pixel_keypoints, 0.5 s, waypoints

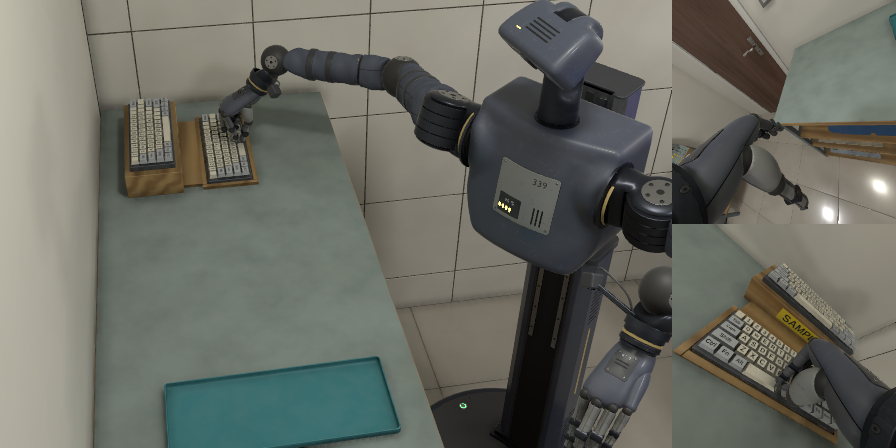R -242 -211 2331, 0 80 60, -98 11 -15, 0, tips 14 37 125, 17 48 125, 6 43 72, -10 41 63, -22 39 57. L 375 289 1378, -1 80 61, 68 -44 59, 96, tips 15 12 123, 21 -106 124, 4 -106 125, -13 -107 122, -28 -104 102. Base. Camera 1284, 1 -80 -61

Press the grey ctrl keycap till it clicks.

R401325475409389475401391475t501504499i500501501m500500500r500499501l500500500 L769707500 B500500500
